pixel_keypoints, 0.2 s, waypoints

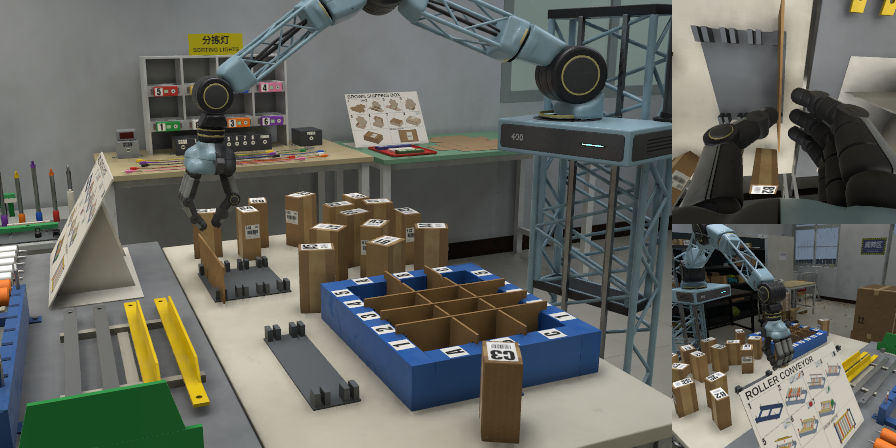R -292 -14 1623, -8 97 22, -94 1 -35, 14, tips 0 -20 176, 30 18 178, 0 17 178, -30 18 178. Camera 548, -2 -97 -25

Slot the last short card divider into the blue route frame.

R375419501378496501367497502t500503499i500498500m500498500r500499500
